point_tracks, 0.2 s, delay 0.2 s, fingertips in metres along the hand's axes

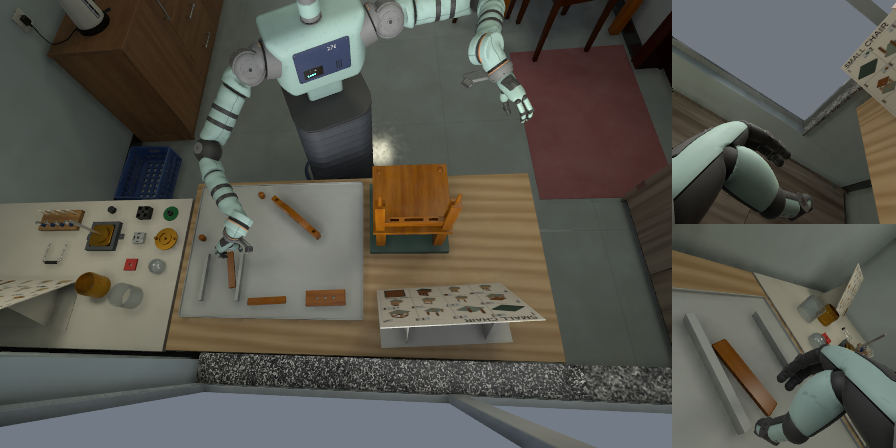R -374 103 1242, 12 37 92, -95 31 0, 44, tips 12 11 104, 18 67 105, 3 68 105. L 510 -308 972, 46 57 68, -38 -57 73, 43, tips 12 -11 105, 17 -67 106, 4 -67 106. Base. Camera 2007, -12 -37 -92
0: (217.1, 240.8, 1.131)
1: (240.1, 248.8, 1.242)
2: (223.3, 254.3, 1.242)
3 thumb: (0.012, 0.011, 0.104)
4 index: (0.018, 0.067, 0.105)
5 middle: (0.003, 0.068, 0.105)
10: (510.4, 77.9, 0.890)
11: (506.6, 110.8, 0.995)
12: (523.7, 118.2, 0.949)
13 thumb: (0.012, -0.011, 0.105)
14 index: (0.017, -0.067, 0.106)
15 middle: (0.004, -0.067, 0.106)
base: (0.000, 0.000, 0.000)

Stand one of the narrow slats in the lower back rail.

0: (210.1, 243.4, 1.168)
1: (233.0, 251.9, 1.277)
2: (216.5, 255.5, 1.280)
3 thumb: (0.013, 0.011, 0.104)
10: (510.5, 77.9, 0.890)
11: (506.7, 110.8, 0.995)
12: (523.8, 118.3, 0.949)
13 thumb: (0.012, -0.012, 0.105)
14 index: (0.016, -0.067, 0.106)
